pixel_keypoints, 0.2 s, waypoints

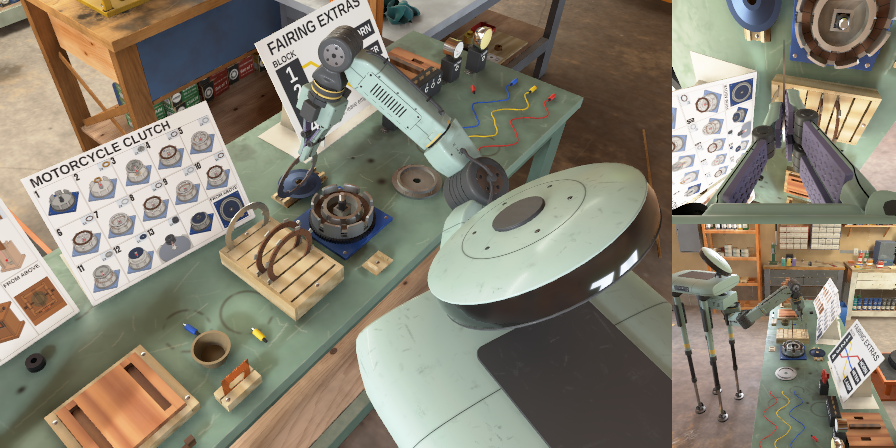R -63 -159 1238, -29 67 68, 76 60 -27, 1. Base. Camera 1837, -1 -70 -72

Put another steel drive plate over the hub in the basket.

R534361506495399502500407509 B500500500
